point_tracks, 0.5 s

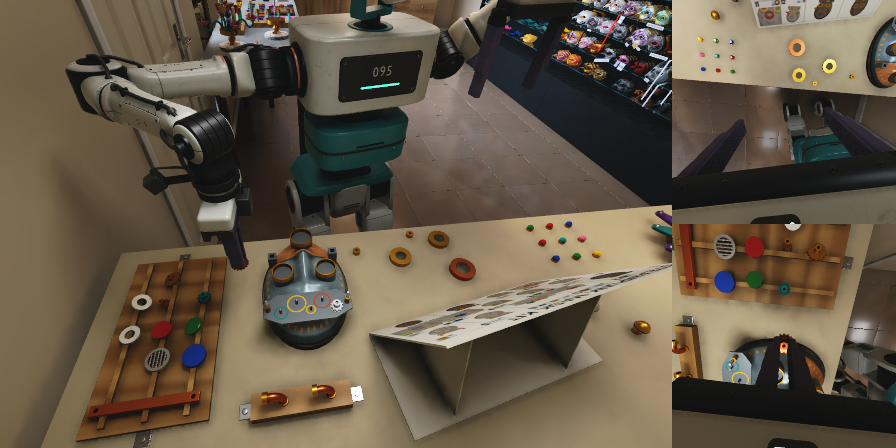R -189 65 608, -4 71 70, -10 -70 70, 12. L 331 -273 621, -4 71 70, -93 24 -29, 128. Base. Camera 610, 4 -71 -70
0: (224.4, 211.0, 0.523)
1: (236.1, 263.4, 0.597)
2: (238.0, 250.3, 0.619)
10: (531.7, 12.8, 0.537)
11: (472.8, 88.9, 0.600)
12: (530.6, 80.5, 0.643)
base: (0.000, 0.000, 0.000)

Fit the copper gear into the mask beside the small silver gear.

0: (255.3, 211.5, 0.495)
1: (264.3, 265.5, 0.570)
2: (264.8, 253.5, 0.589)
10: (531.8, 12.7, 0.537)
11: (472.8, 88.8, 0.599)
12: (530.6, 80.5, 0.643)
